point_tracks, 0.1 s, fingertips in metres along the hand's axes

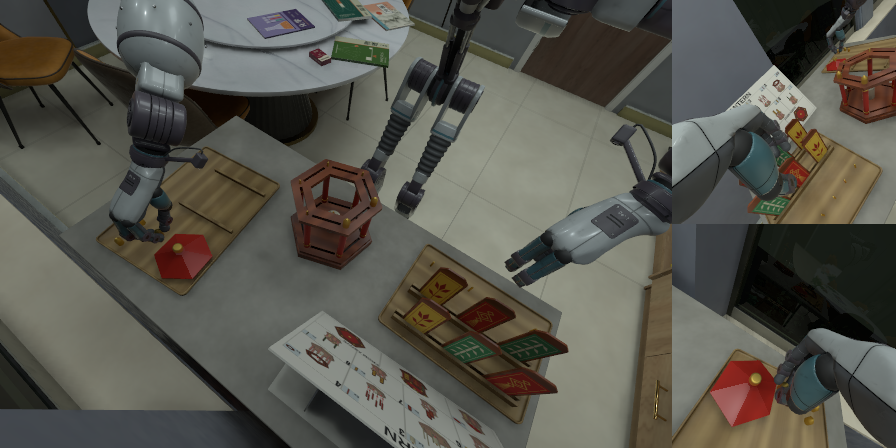R -401 13 679, -10 53 84, -58 66 -48, 5, tips 22 45 153, 34 68 154, 9 73 154. L 343 68 527, -10 52 85, 86 -39 34, 40, tips 22 -28 153, 34 -88 155, 9 -88 154. Base. Camera 704, 9 -53 -85
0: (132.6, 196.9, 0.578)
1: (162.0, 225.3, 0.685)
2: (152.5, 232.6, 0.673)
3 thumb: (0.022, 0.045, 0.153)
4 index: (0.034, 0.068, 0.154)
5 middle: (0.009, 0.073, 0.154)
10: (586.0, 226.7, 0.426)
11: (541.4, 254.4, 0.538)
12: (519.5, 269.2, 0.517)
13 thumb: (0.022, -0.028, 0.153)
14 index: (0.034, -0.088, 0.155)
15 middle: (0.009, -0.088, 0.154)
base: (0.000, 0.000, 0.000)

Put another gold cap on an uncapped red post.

0: (154.1, 189.1, 0.558)
1: (180.4, 220.0, 0.664)
2: (172.8, 226.1, 0.654)
3 thumb: (0.022, 0.051, 0.152)
4 index: (0.033, 0.066, 0.154)
5 middle: (0.009, 0.070, 0.153)
10: (585.9, 226.5, 0.426)
11: (541.4, 254.3, 0.538)
12: (519.5, 269.1, 0.517)
13 thumb: (0.022, -0.027, 0.153)
14 index: (0.034, -0.088, 0.154)
15 middle: (0.009, -0.088, 0.155)
